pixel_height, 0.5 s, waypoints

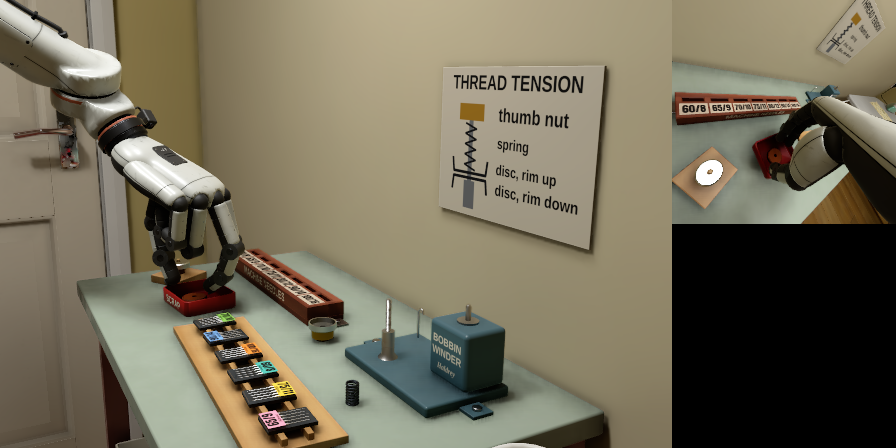R -195 272 893, 1 100 0, 95 -1 -32, 43, tips 21 34 176, 34 97 178, 9 100 178, -14 59 82, -31 58 74. Camera 315, 0 22 98, 100 0 0

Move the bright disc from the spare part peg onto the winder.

R179233081500489500510t500494500i500506501m500504500r499499508l501498509
